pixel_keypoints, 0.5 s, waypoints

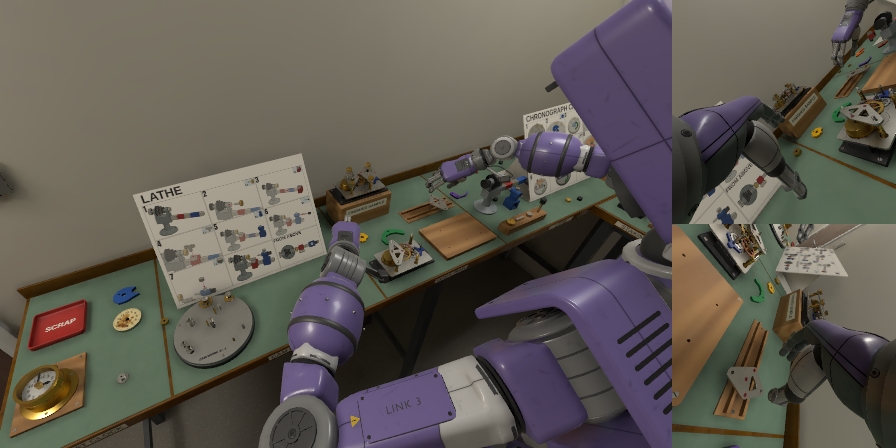R 347 -124 1073, -20 33 92, -96 12 -25, 56, tips 15 11 124, 24 82 126, 6 82 125, -10 40 66. L 32 60 826, -2 36 93, -9 93 -36, 96, tips 15 12 123, 24 -105 124, 6 -106 125, -10 -40 66. Base. Camera 713, 0 -74 -67

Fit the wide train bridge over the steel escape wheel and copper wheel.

R620432539613453536591459534t500500500i500500500m500500500r500500499 L515510500510567500513502500t500500500i500500500m499500500r500500500 B500500500
